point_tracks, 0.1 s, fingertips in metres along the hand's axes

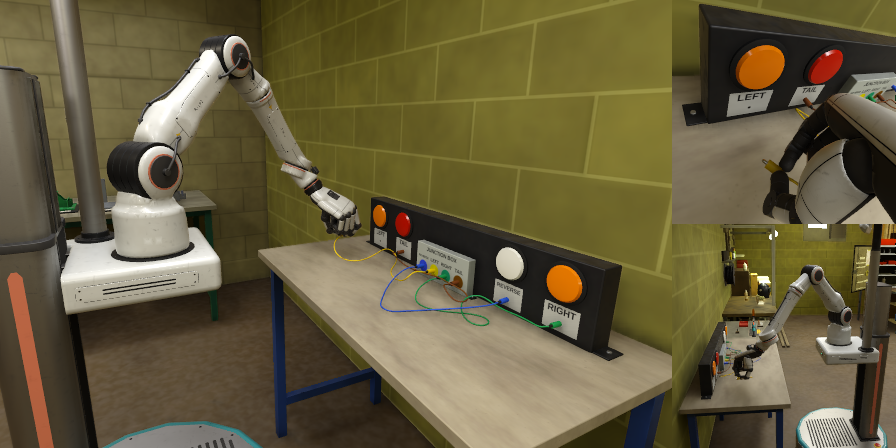R 21 45 1438, 6 89 46, 94 10 -32, 0, tips 29 53 155, 26 78 157, 9 64 89, -14 61 79, -31 59 72. Base. Camera 452, 1 -97 -24
0: (339.2, 204.6, 1.383)
1: (338.5, 235.7, 1.441)
2: (344.0, 236.4, 1.435)
3 thumb: (0.029, 0.053, 0.155)
4 index: (0.026, 0.078, 0.157)
5 middle: (0.009, 0.064, 0.089)
6 ring: (-0.014, 0.061, 0.079)
7 little: (-0.031, 0.059, 0.072)
base: (0.000, 0.000, 0.000)

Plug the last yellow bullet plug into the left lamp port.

0: (341.1, 205.2, 1.386)
1: (342.3, 236.0, 1.446)
2: (347.5, 236.8, 1.437)
3 thumb: (0.032, 0.072, 0.144)
4 index: (0.029, 0.064, 0.149)
6 ring: (-0.014, 0.062, 0.079)
7 little: (-0.030, 0.059, 0.073)
